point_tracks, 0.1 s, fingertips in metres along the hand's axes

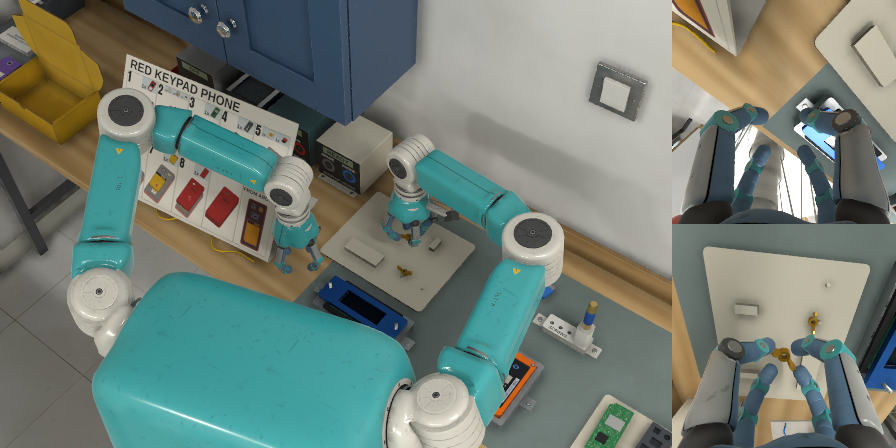R 143 17 1704, 5 62 78, -98 19 -9, 31, tips 0 -21 123, 18 0 122, 0 23 124, -19 0 122. L -70 63 1656, 5 63 78, 64 -62 46, 45, tips 0 30 123, 29 0 123, 0 -29 123, -29 0 123. Base. Camera 1426, -4 -63 -78
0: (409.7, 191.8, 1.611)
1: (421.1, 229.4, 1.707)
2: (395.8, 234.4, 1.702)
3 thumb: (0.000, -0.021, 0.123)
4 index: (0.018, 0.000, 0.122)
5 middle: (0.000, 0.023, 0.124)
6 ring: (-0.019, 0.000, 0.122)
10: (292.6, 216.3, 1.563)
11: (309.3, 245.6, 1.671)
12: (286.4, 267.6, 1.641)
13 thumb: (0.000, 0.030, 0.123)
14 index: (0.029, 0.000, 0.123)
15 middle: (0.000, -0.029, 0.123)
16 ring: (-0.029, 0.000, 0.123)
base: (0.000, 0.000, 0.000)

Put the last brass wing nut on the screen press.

0: (407.4, 208.6, 1.584)
1: (413.1, 243.6, 1.684)
2: (398.9, 253.3, 1.671)
3 thumb: (0.000, -0.018, 0.122)
5 middle: (0.000, 0.019, 0.122)
6 ring: (-0.018, 0.000, 0.122)
10: (312.6, 211.7, 1.573)
11: (324.2, 239.4, 1.684)
12: (309.3, 264.8, 1.648)
15 middle: (0.000, -0.030, 0.123)
16 ring: (-0.030, 0.000, 0.124)
